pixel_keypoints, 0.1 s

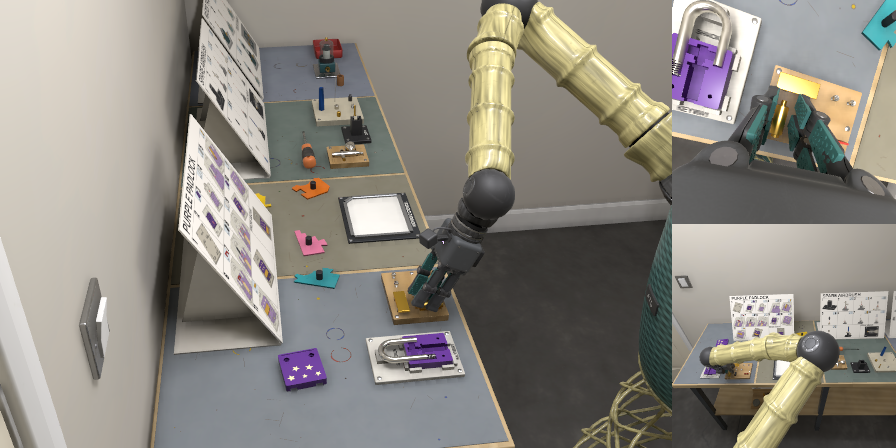R 166 130 1384, -41 78 47, -12 -55 82, 24. Base. Camera 930, -1 -83 -56

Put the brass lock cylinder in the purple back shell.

R619532501591617501586595501 B500500500
